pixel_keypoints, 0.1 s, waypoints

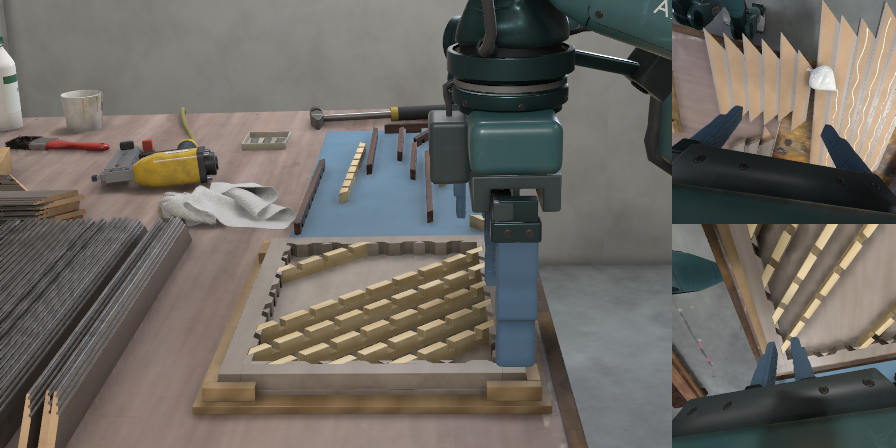R 173 -21 1406, 3 95 31, -100 1 7, 20. L 102 46 664, 4 95 31, -8 32 -95, 110. Base. Camera 516, -4 -95 -30

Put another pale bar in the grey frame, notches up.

R646313556661443559632447552 L671319503679681501662559502 B500500500
